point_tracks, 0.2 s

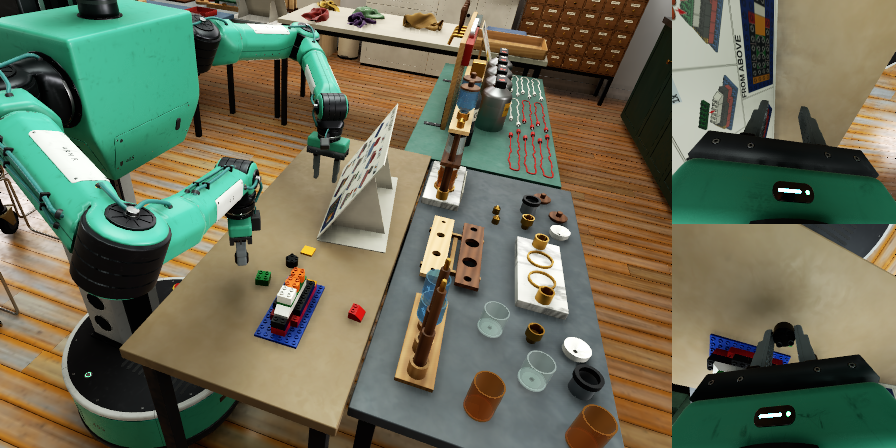R -218 71 1005, -8 80 59, -22 -59 78, 30. L -31 -141 1274, -10 81 58, -95 -25 19, 45. Base. Camera 1475, 8 -80 -59
0: (237.8, 211.0, 0.934)
1: (241.0, 260.8, 0.985)
2: (239.8, 246.8, 1.024)
10: (328.0, 136.8, 1.204)
11: (314.0, 172.2, 1.280)
12: (335.1, 177.3, 1.267)
base: (0.000, 0.000, 0.000)

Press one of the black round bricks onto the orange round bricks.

0: (246.9, 210.6, 0.922)
1: (250.0, 256.6, 0.986)
2: (247.9, 251.1, 1.000)
10: (328.1, 136.8, 1.205)
11: (314.0, 172.2, 1.280)
12: (335.1, 177.3, 1.267)
